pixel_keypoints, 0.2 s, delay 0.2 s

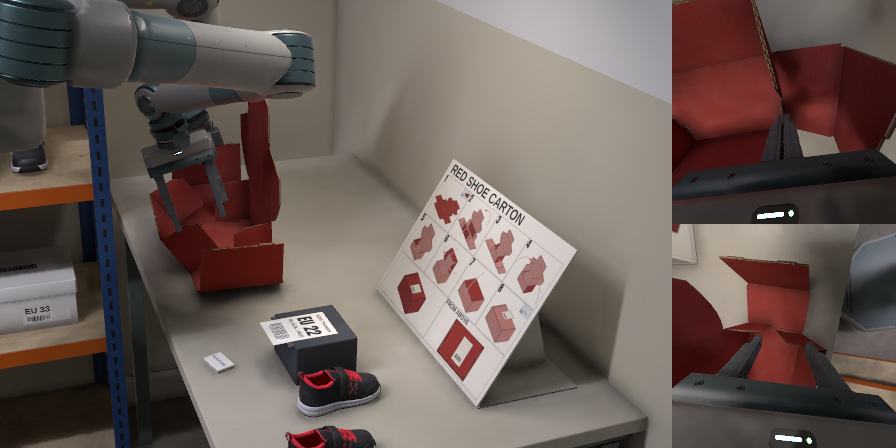R -271 -14 1859, 22 86 47, -94 32 -15, 80. L -259 -62 2123, 26 85 47, -24 -41 88, 2. Base. Camera 898, 3 -91 -42

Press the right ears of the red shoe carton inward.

R379412511410487511364500508 L369392501384458502385466499 B500500500
